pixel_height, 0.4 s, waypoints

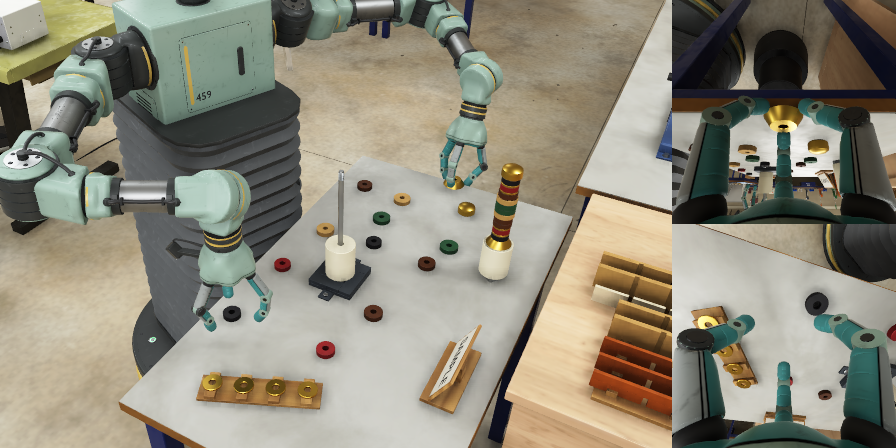R -171 819 827, 0 100 0, 69 0 72, 76, tips 0 -45 146, 40 23 146, -40 23 146. L 287 880 1322, -19 93 -33, 98 19 -1, 41, tips 0 27 146, 24 -13 145, -26 -15 146. Base. Camera 888, 0 61 79, 100 -1 0

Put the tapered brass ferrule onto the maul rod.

R231309069500500500499t500501500i500500500m500500500 L454175023500500499485t500494498i493503498m509505497 B500499500
